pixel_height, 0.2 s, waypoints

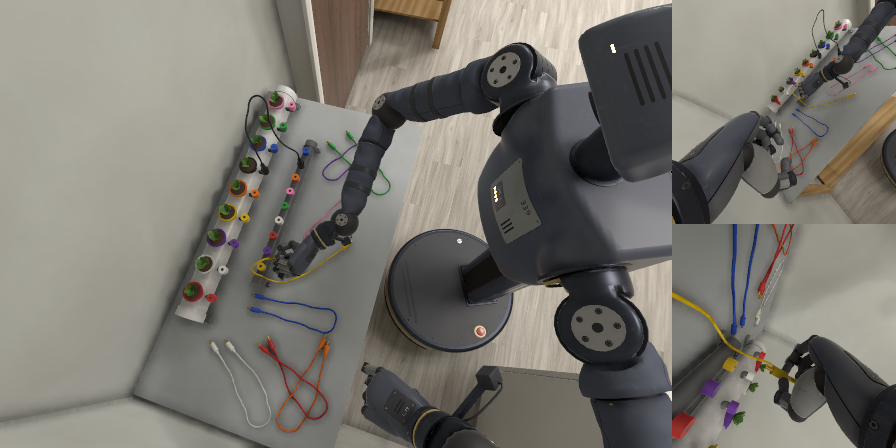R -221 957 235, -95 28 13, -13 0 -99, 1, tips 17 35 105, 19 56 108, 7 45 63, -10 43 56, -22 41 51. L 55 705 -54, 0 100 0, 83 0 -56, 11, tips 17 -29 106, 17 -66 108, 6 -43 74, -10 -40 66, -22 -39 60. Base. Camera 1106, -5 94 33, 100 5 0

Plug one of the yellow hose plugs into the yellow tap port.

R266261125502500512499t502517490i504483488m500500500r500499500l501500500 L388384401500500500501t500500500i500500500m500500500r500500500l500500500 B500500500
